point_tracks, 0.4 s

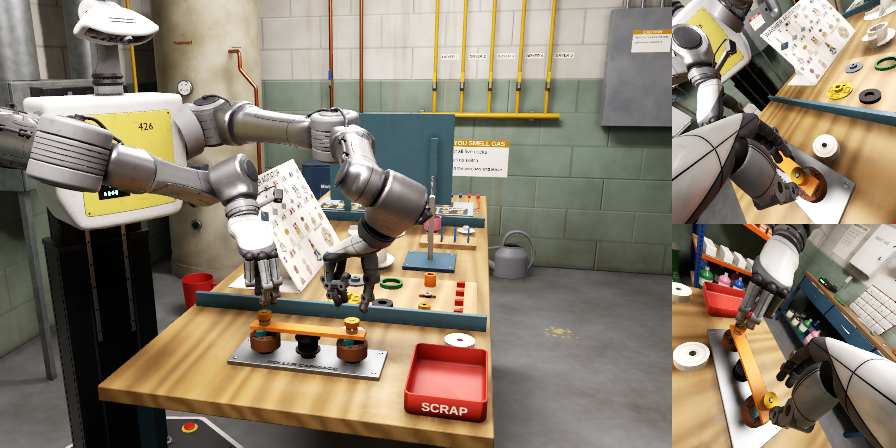R -136 130 1105, 1 97 26, 41 23 -88, 36, tips 14 24 135, 26 77 135, 6 77 135, -11 44 71. L 30 139 1063, 1 96 26, 76 16 -63, 36, tips 14 -25 134, 26 -77 135, 7 -77 135, -11 -44 71. Base. Camera 1324, -1 -96 -26
0: (260.3, 230.7, 1.074)
1: (258.4, 287.1, 1.130)
2: (267.4, 297.2, 1.080)
3: (0.014, 0.024, 0.135)
4: (0.026, 0.077, 0.135)
5: (0.006, 0.077, 0.135)
6: (-0.011, 0.044, 0.071)
10: (351.2, 236.2, 1.032)
11: (363.7, 303.6, 1.046)
12: (339.5, 296.0, 1.081)
13: (0.014, -0.025, 0.134)
14: (0.026, -0.077, 0.135)
15: (0.007, -0.077, 0.135)
16: (-0.011, -0.044, 0.071)
base: (0.000, 0.000, 0.000)

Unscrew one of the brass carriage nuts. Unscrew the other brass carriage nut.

0: (260.6, 248.4, 1.082)
1: (259.8, 304.1, 1.134)
2: (267.1, 313.2, 1.093)
3: (0.015, 0.031, 0.135)
4: (0.026, 0.072, 0.135)
5: (0.006, 0.072, 0.135)
10: (350.6, 254.8, 1.041)
11: (361.4, 320.7, 1.058)
12: (340.9, 313.8, 1.088)
13: (0.015, -0.031, 0.134)
14: (0.026, -0.072, 0.135)
15: (0.007, -0.072, 0.135)
16: (-0.010, -0.043, 0.071)
